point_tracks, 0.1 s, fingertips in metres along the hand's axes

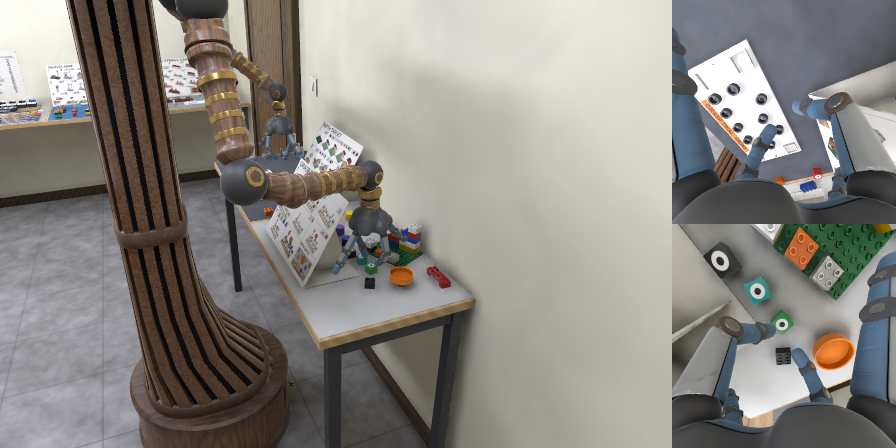R 112 104 1559, 6 87 49, 60 36 -71, 40, tips 0 -30 178, 139 0 163, 1 30 179, -142 0 161. L -251 -316 2269, 0 89 45, 71 -32 63, 40, tips 0 30 179, 146 0 157, 0 -30 178, -146 0 157. Base. Camera 864, 0 -89 -45
0: (369.6, 222.8, 1.500)
1: (364.4, 252.2, 1.580)
2: (376.9, 260.0, 1.537)
3 thumb: (0.000, -0.030, 0.178)
4 index: (0.139, 0.000, 0.163)
5 middle: (0.001, 0.030, 0.179)
6 ring: (-0.142, 0.000, 0.161)
10: (278.8, 128.1, 2.215)
11: (285.1, 152.3, 2.288)
12: (274.9, 155.3, 2.250)
13 thumb: (0.000, 0.030, 0.179)
14 index: (0.146, 0.000, 0.157)
15 middle: (0.000, -0.030, 0.178)
16 ring: (-0.146, 0.000, 0.157)
base: (0.000, 0.000, 0.000)

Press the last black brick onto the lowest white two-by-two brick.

0: (369.1, 226.6, 1.483)
1: (366.5, 255.7, 1.566)
2: (375.3, 265.0, 1.516)
3 thumb: (0.000, -0.029, 0.178)
4 index: (0.146, 0.000, 0.157)
5 middle: (0.001, 0.030, 0.178)
6 ring: (-0.146, 0.000, 0.157)
10: (278.9, 128.1, 2.215)
11: (285.3, 152.3, 2.288)
12: (274.9, 155.4, 2.250)
13 thumb: (0.000, 0.030, 0.178)
14 index: (0.145, 0.000, 0.158)
16 ring: (-0.146, 0.000, 0.158)
